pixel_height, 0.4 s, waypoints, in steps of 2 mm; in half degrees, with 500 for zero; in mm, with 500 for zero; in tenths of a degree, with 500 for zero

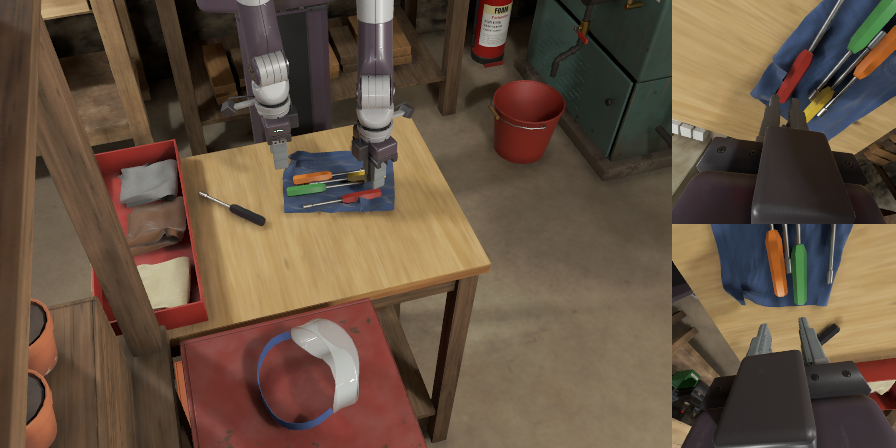R -147 980 1100, 0 100 2, 23 1 -97, 41. L 53 1017 1061, 0 100 -2, -50 2 86, 15. Base. Camera 1874, -2 74 68, 100 3 0

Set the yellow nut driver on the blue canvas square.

R278154447 L379162442501520500530 B500500500
